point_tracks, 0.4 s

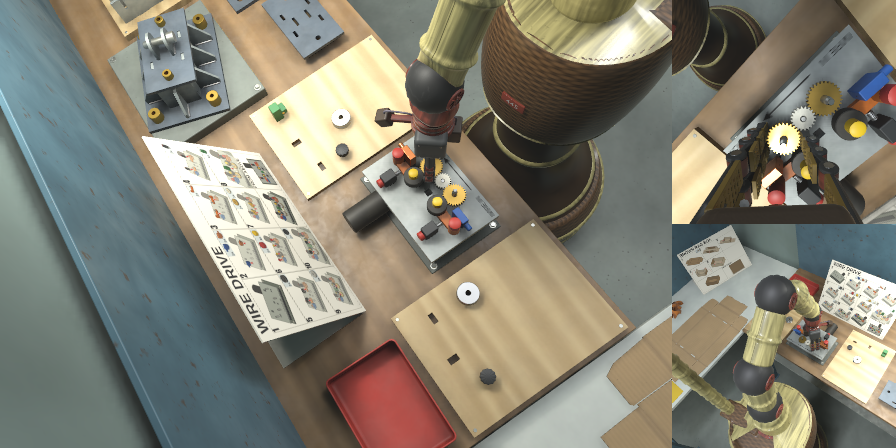R 181 -115 1006, 15 30 94, -15 95 -28, 40. Camera 1007, -15 -31 -94
0: (431.2, 134.0, 0.893)
1: (431.5, 148.6, 1.014)
2: (428.3, 177.3, 0.998)

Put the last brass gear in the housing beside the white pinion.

0: (431.1, 135.6, 0.900)
1: (431.8, 146.8, 1.023)
2: (427.9, 182.4, 1.002)
